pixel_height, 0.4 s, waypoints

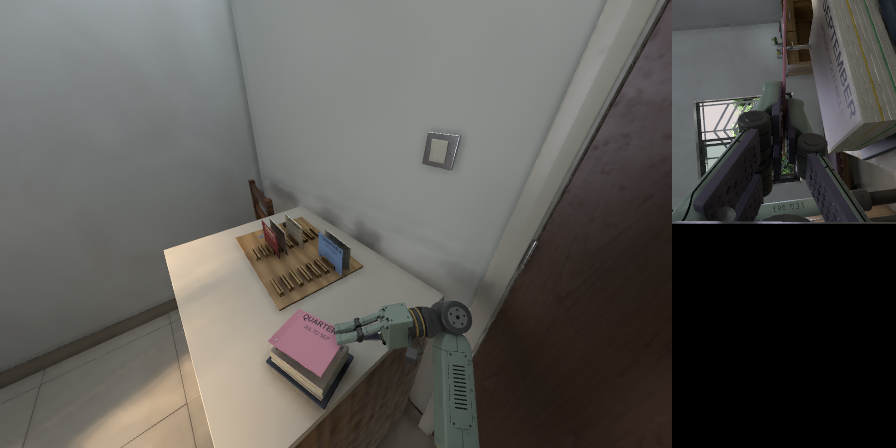R 16 457 302, -99 8 -13, 9 99 -6, 1. Base. Camera 552, 0 50 86, 100 0 0

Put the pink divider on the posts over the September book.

R342340075499500499499
